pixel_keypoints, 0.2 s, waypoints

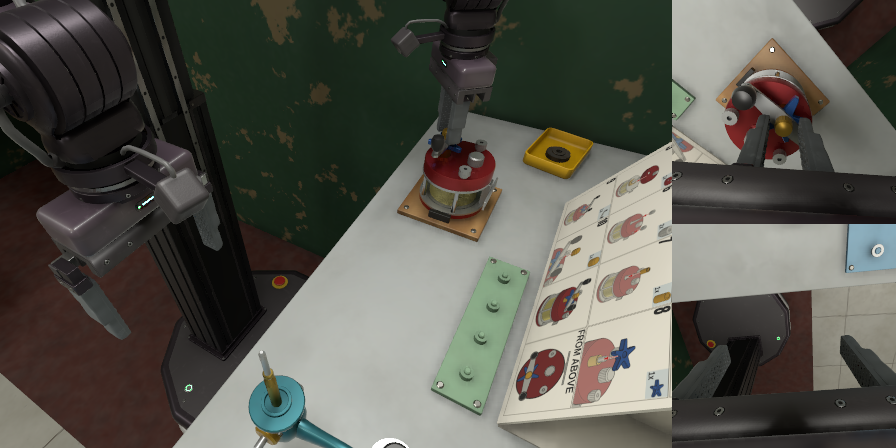R -162 51 400, 3 71 70, -51 61 -60, 110. L 174 -146 641, 3 71 70, -17 -69 71, 28. Base. Camera 489, -3 -71 -70

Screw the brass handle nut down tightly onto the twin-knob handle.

R283430500378514500275654500 L627231488605339489620362490
